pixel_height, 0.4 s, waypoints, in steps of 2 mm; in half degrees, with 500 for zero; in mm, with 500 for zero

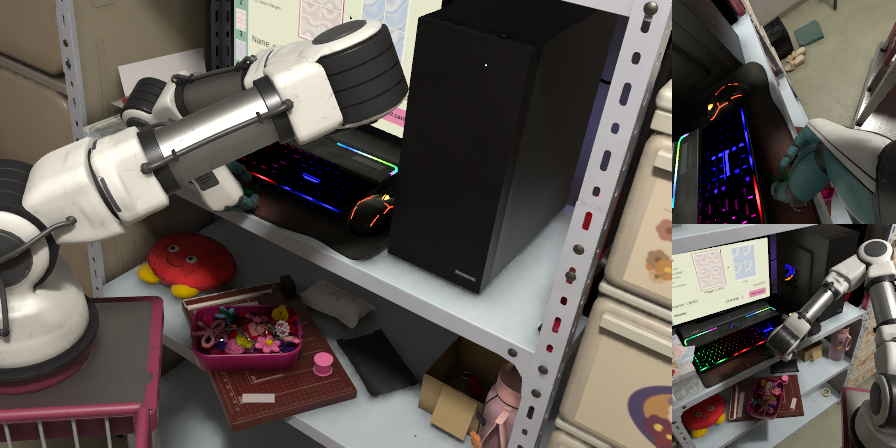R -100 646 1107, 38 50 77, 38 68 -63, 12, tips 15 28 124, 15 66 125, 6 44 73, -10 40 66. Camera 1518, 4 54 84, 100 -7 0

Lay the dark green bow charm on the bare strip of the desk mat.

R264171458493497499507t500495500i500505500m500500501r500501500
